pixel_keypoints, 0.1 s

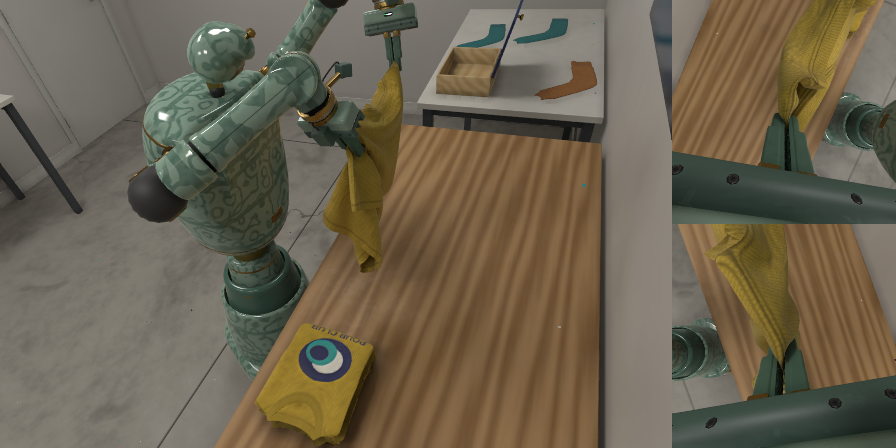R 37 -147 884, 50 43 75, 80 11 -59, 5. L 134 -355 1009, 15 94 30, -95 5 31, 2. Base. Camera 947, -13 -74 -66

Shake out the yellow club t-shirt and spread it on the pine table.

R488351525518399521525399525 L555174495556261491563260495 B500500500
